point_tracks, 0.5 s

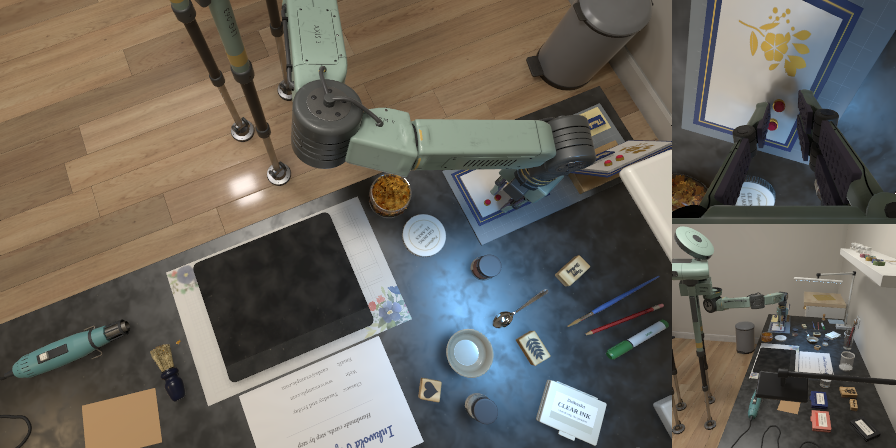R 347 -59 877, 1 24 97, 70 69 -18, 27. Base. Camera 886, -1 -24 -97
0: (529.2, 173.6, 0.760)
1: (495.2, 186.3, 0.881)
2: (512.9, 202.0, 0.873)
base: (0.000, 0.000, 0.000)

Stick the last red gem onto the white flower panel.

0: (533.3, 180.8, 0.767)
1: (498.9, 192.4, 0.887)
2: (516.5, 208.0, 0.879)
